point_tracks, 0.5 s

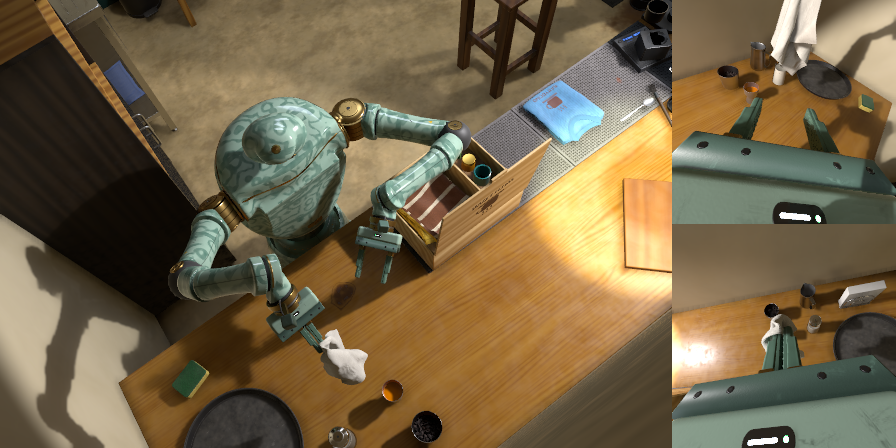R -35 261 1208, 52 76 38, -78 61 -16, 2. L 91 135 1462, -21 98 2, -94 -21 26, 59. Base. Camera 1650, -15 -43 -89
0: (287.6, 304.7, 1.163)
1: (322.6, 340.9, 1.210)
2: (314.6, 347.5, 1.206)
10: (379.8, 229.8, 1.461)
11: (355.6, 271.3, 1.473)
12: (384.6, 278.3, 1.452)
base: (0.000, 0.000, 0.000)

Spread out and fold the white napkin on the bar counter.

0: (287.6, 304.7, 1.163)
1: (322.2, 341.2, 1.210)
2: (315.0, 347.2, 1.206)
